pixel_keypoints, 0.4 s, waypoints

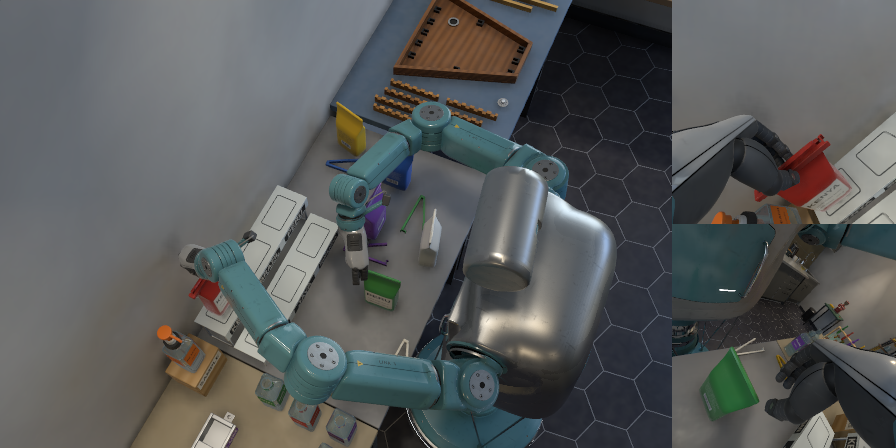R 58 106 1546, 6 44 89, 3 89 -45, 27, tips 16 26 125, 21 68 126, 4 68 125. L -289 107 1429, 7 45 89, 89 38 -26, 11, tips 15 -33 124, 21 -58 126, 4 -59 125. Base. Camera 1641, -6 -45 -89

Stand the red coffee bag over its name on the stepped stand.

R522533500t500500500i500500500m500499500 L356541512374577512367572510t502481494i499512496m500505498 B500500500
